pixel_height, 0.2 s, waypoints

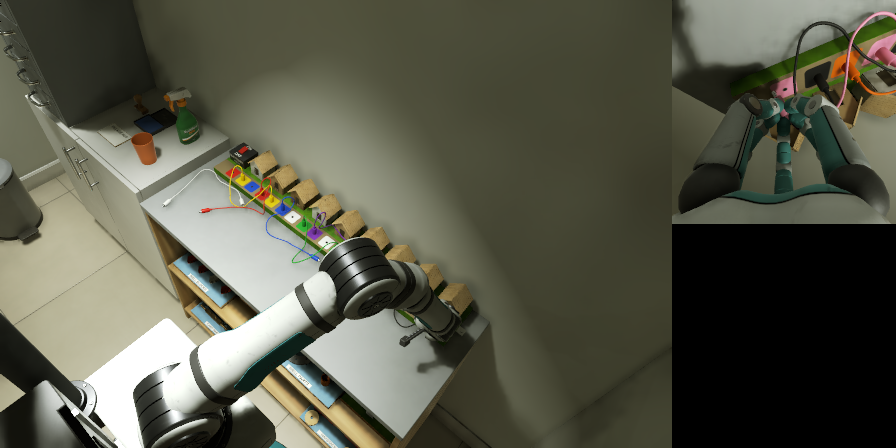R 332 1124 614, 19 85 49, 32 -53 79, 11, tips 0 -14 147, 13 -4 146, 9 11 146, -8 11 146, -13 -4 146. Base. Camera 1203, 4 77 64, 100 -6 0

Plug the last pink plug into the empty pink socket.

R434316073500500498489t500500500i500500501m494499498r507499498l500500500 B500500500
